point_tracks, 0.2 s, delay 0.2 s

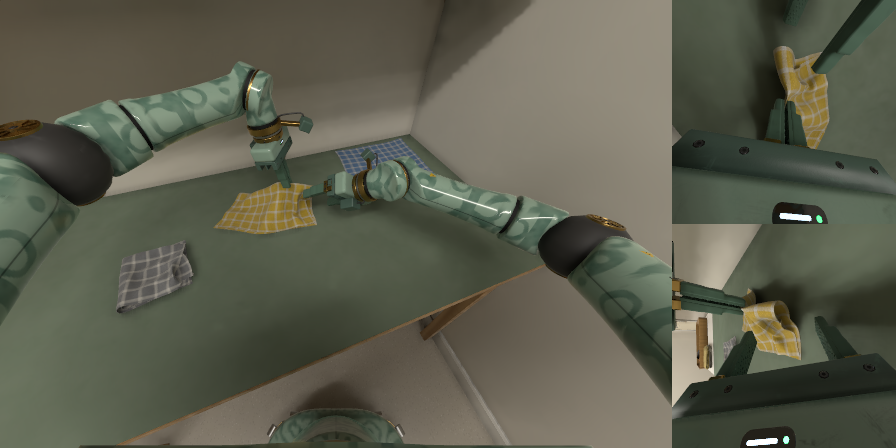R -40 -67 575, -77 11 63, 64 15 75, 78. L -125 -107 566, 15 66 73, -16 75 -64, 2. Base. Head 0 50. Camera 1254, 0 -64 -77
0: (358.4, 187.1, 0.500)
1: (305.3, 192.0, 0.538)
2: (331.8, 200.9, 0.612)
10: (268.0, 135.8, 0.478)
11: (284.1, 183.6, 0.559)
12: (286.8, 178.1, 0.573)
base: (0.000, 0.000, 0.000)
head: (0.000, 0.874)

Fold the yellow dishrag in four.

0: (356.7, 186.3, 0.504)
1: (304.4, 191.3, 0.543)
2: (329.8, 200.1, 0.615)
10: (268.1, 135.7, 0.478)
11: (284.3, 183.3, 0.560)
12: (286.7, 178.3, 0.573)
